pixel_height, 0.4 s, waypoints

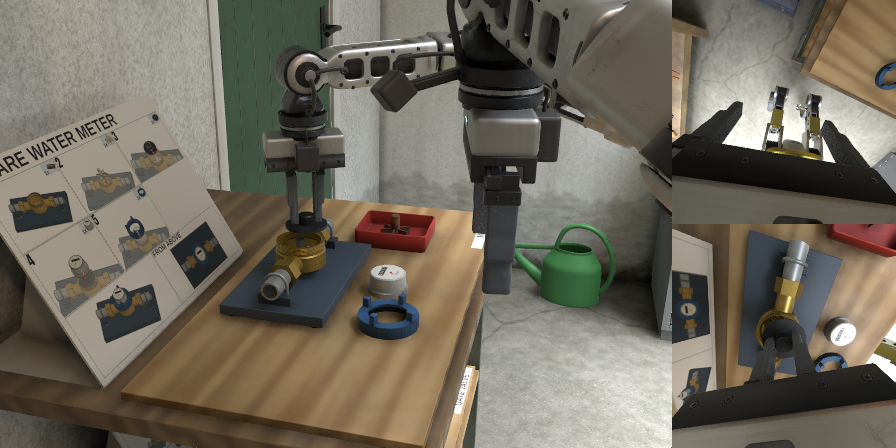R -49 403 1055, 1 100 -1, 98 -1 17, 23. L 124 254 585, 0 100 0, 10 0 99, 110. Base. Camera 526, 0 37 93, 100 1 0

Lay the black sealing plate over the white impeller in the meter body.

R299220113500500501477 L489245272 B500500500
